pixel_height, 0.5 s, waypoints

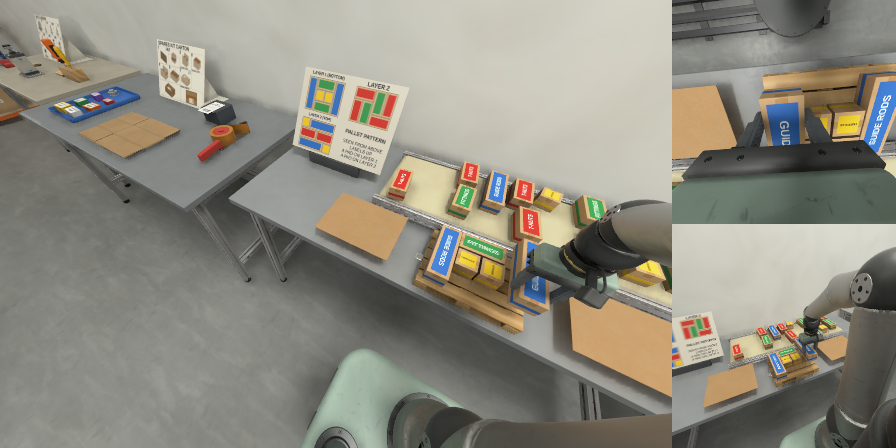R 428 469 195, 0 100 0, -86 0 51, 55. Base. Camera 549, 0 78 63, 100 0 0

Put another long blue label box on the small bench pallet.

R526293061500499500491 B500500500
